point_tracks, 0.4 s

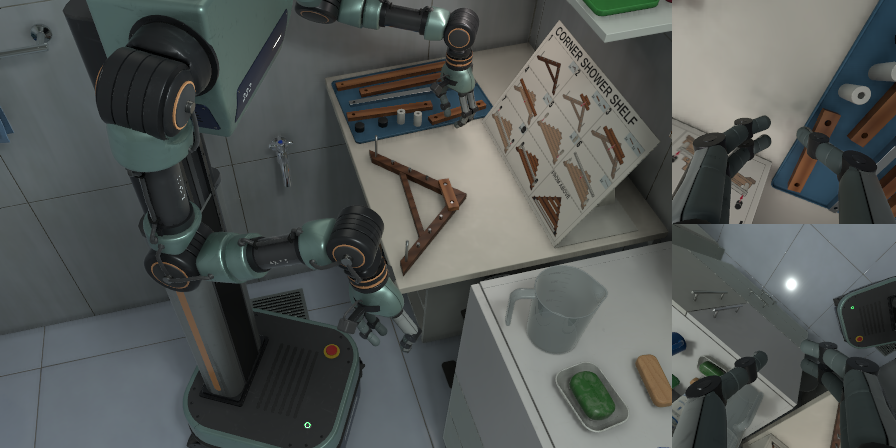R 90 187 1068, 27 71 65, -78 -23 58, 36, tips 0 -27 145, 12 26 147, -12 26 147. L 287 -262 1588, 7 67 73, -60 -56 57, 28, tips 0 23 145, 12 -23 147, -12 -22 146. Base. Camera 1098, -5 -65 -75
0: (373.2, 290.2, 0.990)
1: (404.5, 343.7, 1.052)
2: (376.2, 332.2, 1.084)
3: (0.000, -0.027, 0.145)
4: (0.012, 0.026, 0.147)
5: (-0.012, 0.026, 0.147)
10: (456.7, 73.0, 1.499)
11: (446.4, 110.3, 1.601)
12: (460.3, 119.4, 1.574)
13: (0.000, 0.023, 0.145)
14: (0.012, -0.023, 0.147)
15: (-0.012, -0.022, 0.146)
base: (0.000, 0.000, 0.000)

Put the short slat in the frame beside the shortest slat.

0: (373.2, 290.3, 0.991)
1: (404.6, 343.8, 1.052)
2: (376.2, 332.3, 1.084)
4: (0.012, 0.026, 0.146)
5: (-0.012, 0.026, 0.146)
10: (460.7, 59.1, 1.547)
11: (452.1, 95.6, 1.650)
12: (461.9, 105.8, 1.619)
14: (0.012, -0.022, 0.147)
15: (-0.012, -0.022, 0.147)
